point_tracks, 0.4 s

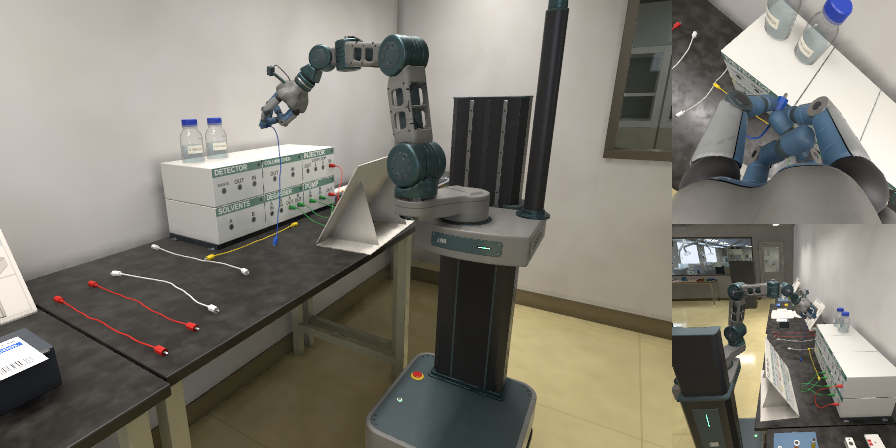R -207 -311 1320, -65 64 39, 52 1 85, 0, tips 0 -26 160, 6 0 151, 0 -12 139, 23 0 98. Base. Camera 1250, -2 -96 -29
0: (292.5, 94.7, 1.273)
1: (266.9, 123.3, 1.312)
2: (271.1, 124.6, 1.329)
3: (0.000, -0.026, 0.160)
4: (0.006, 0.000, 0.151)
5: (0.000, -0.012, 0.139)
6: (0.023, 0.000, 0.098)
base: (0.000, 0.000, 0.000)

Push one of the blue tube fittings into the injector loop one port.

0: (292.1, 94.9, 1.272)
1: (266.5, 123.5, 1.310)
2: (270.7, 124.8, 1.328)
3: (0.000, 0.003, 0.144)
4: (-0.009, 0.000, 0.140)
5: (0.000, -0.006, 0.144)
base: (-0.010, 0.000, 0.001)
